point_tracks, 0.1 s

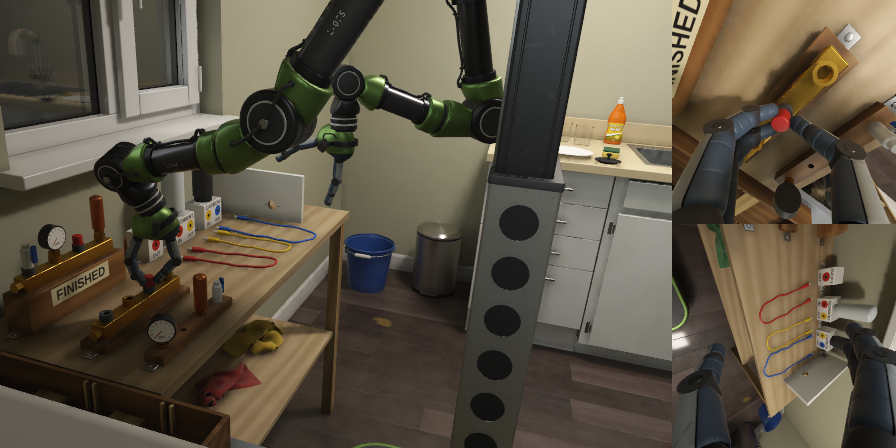R -69 -107 1270, -62 66 43, -72 -69 2, 126, tips 0 -75 146, 12 74 147, -12 74 147. L -378 108 1121, -19 94 30, 94 8 34, 11, tips 0 14 144, 12 -15 146, -12 -14 146. Base. Camera 1377, 5 -94 -34
0: (337.4, 138.9, 1.218)
1: (328.1, 198.3, 1.268)
2: (282.5, 154.7, 1.271)
3: (0.000, -0.075, 0.146)
4: (0.012, 0.074, 0.147)
5: (-0.012, 0.074, 0.147)
10: (154.9, 220.6, 1.085)
11: (157.7, 276.1, 1.126)
12: (141.5, 275.4, 1.115)
13: (0.000, 0.014, 0.144)
14: (0.012, -0.015, 0.146)
15: (-0.012, -0.014, 0.146)
base: (0.000, 0.000, 0.000)

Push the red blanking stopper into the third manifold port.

0: (337.4, 139.0, 1.218)
1: (328.0, 198.4, 1.268)
2: (282.5, 154.8, 1.271)
10: (154.9, 220.6, 1.085)
11: (159.2, 276.2, 1.127)
12: (139.9, 275.3, 1.114)
13: (0.000, 0.016, 0.142)
14: (0.012, -0.018, 0.145)
15: (-0.012, -0.017, 0.145)
